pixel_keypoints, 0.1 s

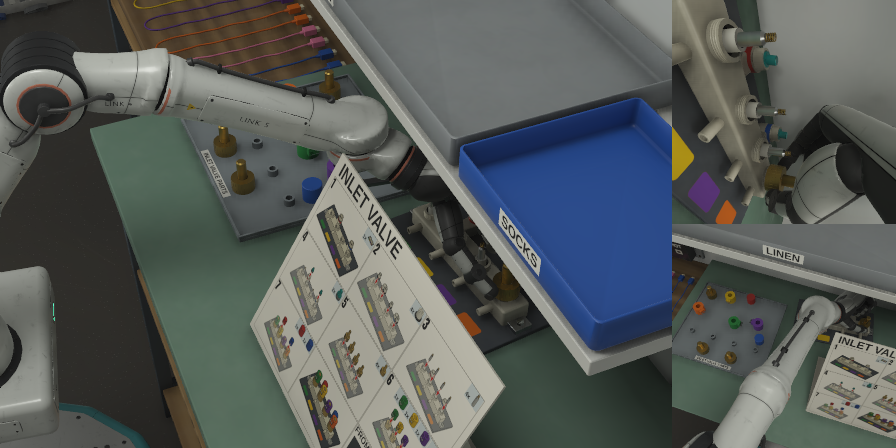R 235 76 1485, 37 93 -8, 89 -33 30, 15, tips 21 40 177, 22 91 178, 9 62 96, -14 57 86, -30 58 77. Base. Camera 1130, -3 -74 -68

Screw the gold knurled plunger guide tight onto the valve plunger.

R643456497661582501675576497t502520494i503481494m500500496r500501496l500501498 B500500500
